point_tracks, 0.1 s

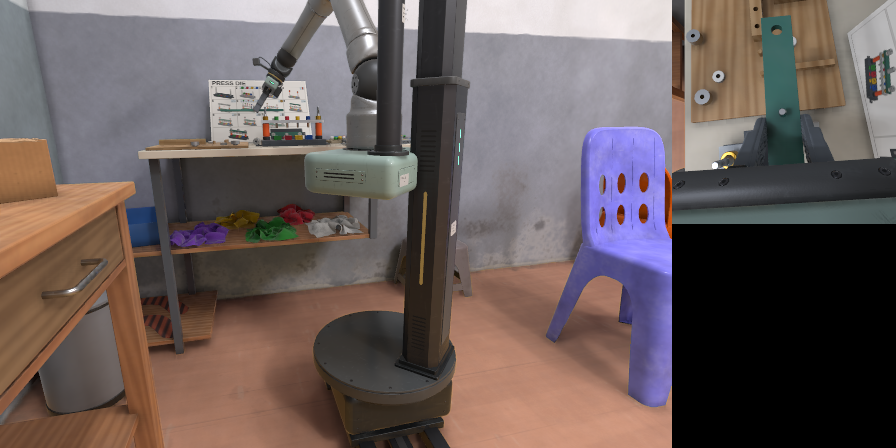R -300 -436 1412, -54 84 12, -19 -25 95, 35. Base. Camera 876, -1 -97 -26
0: (272.3, 80.1, 1.398)
1: (255.8, 107.6, 1.386)
2: (256.0, 108.2, 1.438)
base: (0.000, 0.000, 0.000)

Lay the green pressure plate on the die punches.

0: (284.4, 74.7, 1.384)
1: (268.0, 102.6, 1.376)
2: (267.6, 103.2, 1.419)
base: (0.000, 0.000, 0.001)
